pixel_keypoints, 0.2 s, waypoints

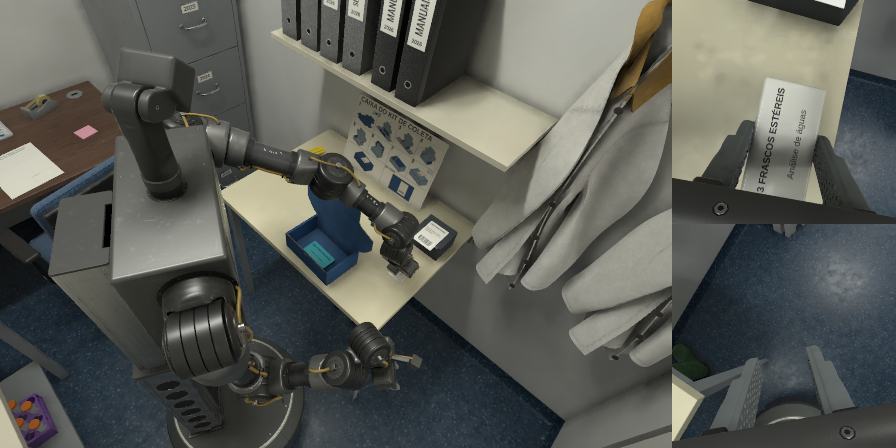R 148 387 993, 37 60 71, -4 77 -64, 40. L 220 147 1287, 24 36 90, 72 56 -41, 53. Base. Camera 1138, 5 -64 -77

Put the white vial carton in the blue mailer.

R543700500 L565534465576561470561543467 B500500500
